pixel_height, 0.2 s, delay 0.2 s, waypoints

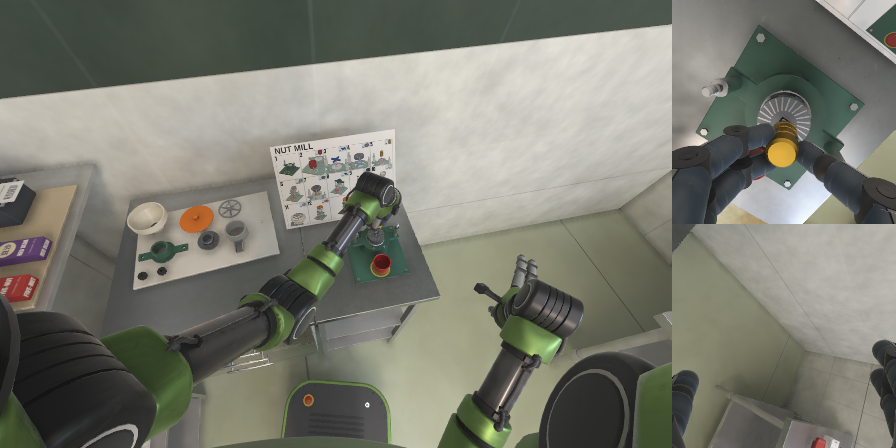R 413 671 257, 42 62 66, 34 -78 52, 126, tips 0 -75 146, 12 74 147, -12 74 147. L 135 775 501, -5 100 -1, 75 4 66, 12, tips 0 16 145, 12 -15 147, -12 -12 146. Base. Camera 918, 0 84 55, 100 0 0

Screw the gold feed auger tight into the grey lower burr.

R508286246500500500500t500500500i500500500m500500500 L378224143500500500488t500488495i500514494m500510496 B500500500
